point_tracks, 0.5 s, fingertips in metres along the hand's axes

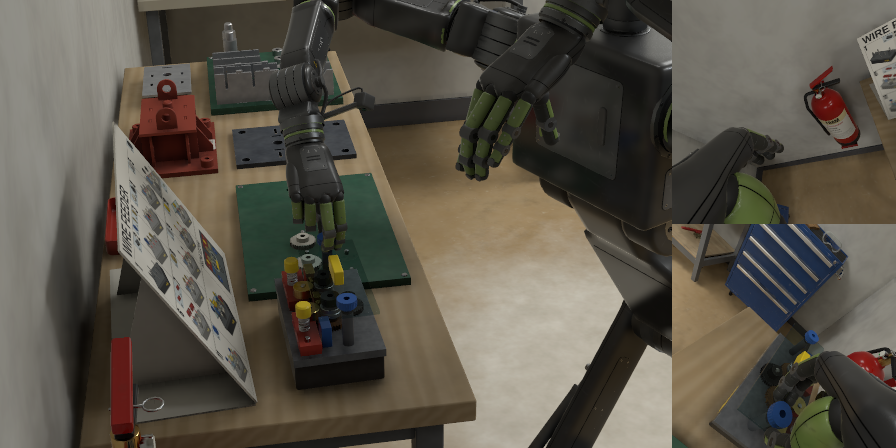R -13 17 1598, 3 88 47, 26 45 -85, 30, tips 15 24 124, 24 69 125, 6 70 126, -10 40 66, -21 39 59. L 188 -82 1167, 4 88 47, 85 -28 45, 96, tips 15 12 123, 21 -106 124, 4 -106 125, -13 -107 122, -28 -104 102. Base. Camera 1766, -4 -88 -47
0: (323.7, 160.6, 1.542)
1: (322.0, 226.6, 1.620)
2: (330.6, 242.1, 1.577)
3 thumb: (0.015, 0.024, 0.124)
4 index: (0.024, 0.069, 0.125)
5 middle: (0.006, 0.070, 0.126)
6 ring: (-0.010, 0.040, 0.066)
7 little: (-0.021, 0.039, 0.059)
10: (512.6, 41.2, 1.110)
11: (549.3, 134.4, 1.193)
12: (466.1, 161.4, 1.141)
13 thumb: (0.015, 0.012, 0.123)
14 index: (0.021, -0.106, 0.124)
15 middle: (0.004, -0.106, 0.125)
16 ring: (-0.013, -0.107, 0.122)
17 little: (-0.028, -0.104, 0.102)
base: (0.000, 0.000, 0.000)

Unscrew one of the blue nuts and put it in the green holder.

0: (323.2, 160.9, 1.543)
1: (321.0, 228.7, 1.616)
2: (331.0, 240.4, 1.583)
3 thumb: (0.015, 0.030, 0.124)
4 index: (0.024, 0.065, 0.125)
5 middle: (0.006, 0.064, 0.126)
7 little: (-0.021, 0.039, 0.058)
10: (513.0, 40.8, 1.110)
11: (549.6, 134.1, 1.193)
12: (466.4, 161.0, 1.141)
